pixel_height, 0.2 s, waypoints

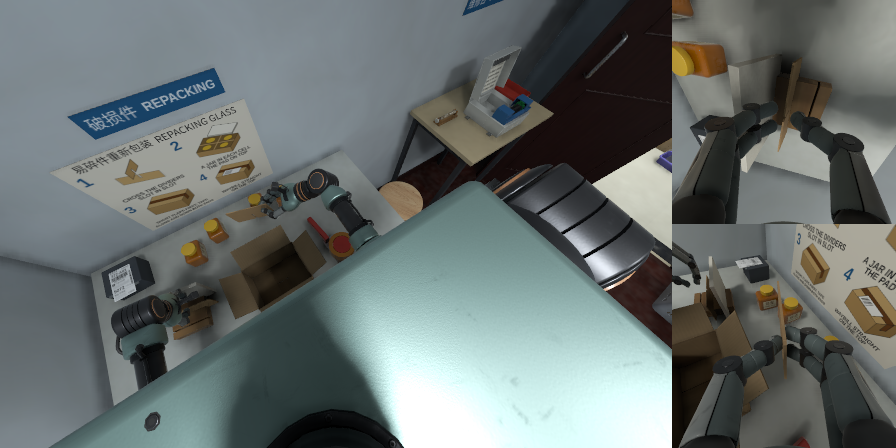R -234 643 373, -85 53 -3, -11 -11 99, 0, tips 0 -8 145, 12 7 146, -12 7 146. L -478 749 74, -24 95 18, 47 28 -84, 14, tips 0 16 145, 12 -15 146, -12 -15 146. Base. Camera 902, 0 90 44, 100 0 0

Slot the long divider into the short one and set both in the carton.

R264206259t500512495i500491496m500491496 L184309136497513506501t500501500i500500500m500500500 B500500500
